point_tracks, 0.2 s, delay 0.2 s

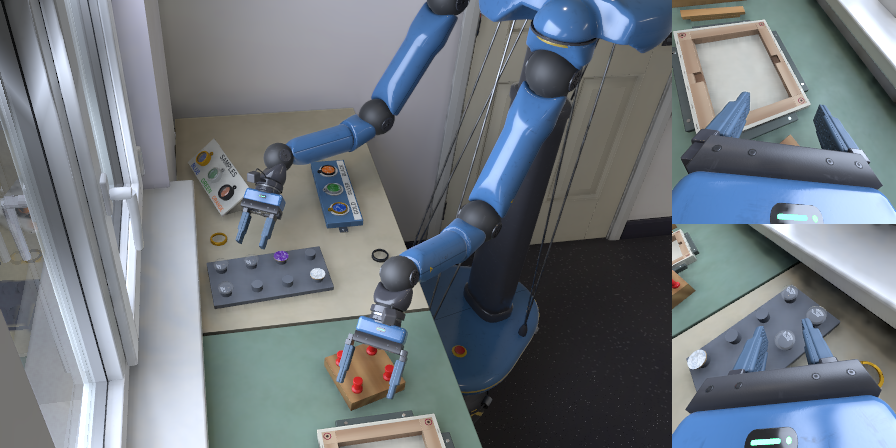R -204 40 1709, -27 92 -27, -95 -22 20, 49. L 58 309 1358, -30 94 -18, -94 -26 23, 90. Base. Camera 1238, 4 -75 -65
0: (265.4, 194.3, 1.741)
1: (263.9, 242.8, 1.702)
2: (237.3, 236.3, 1.715)
10: (383.2, 323.6, 1.379)
11: (338.4, 374.8, 1.371)
12: (392.6, 392.6, 1.345)
base: (0.000, 0.000, 0.000)

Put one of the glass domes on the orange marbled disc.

0: (265.4, 202.2, 1.743)
1: (263.8, 250.8, 1.703)
2: (237.3, 244.2, 1.717)
10: (383.3, 323.4, 1.379)
11: (338.5, 374.7, 1.371)
12: (392.7, 392.4, 1.345)
